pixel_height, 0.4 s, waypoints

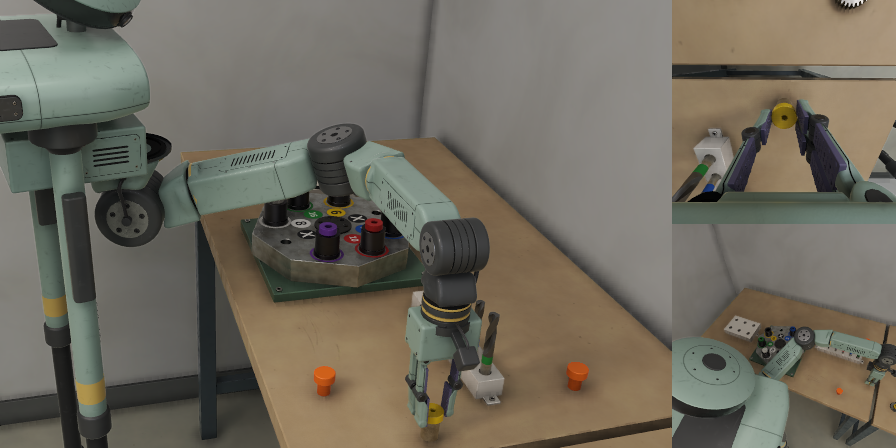R 172 728 926, 0 100 0, -96 0 -29, 31. Base. Camera 787, 2 44 90, 100 -5 0

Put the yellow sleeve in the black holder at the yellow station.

R411311125500500500469
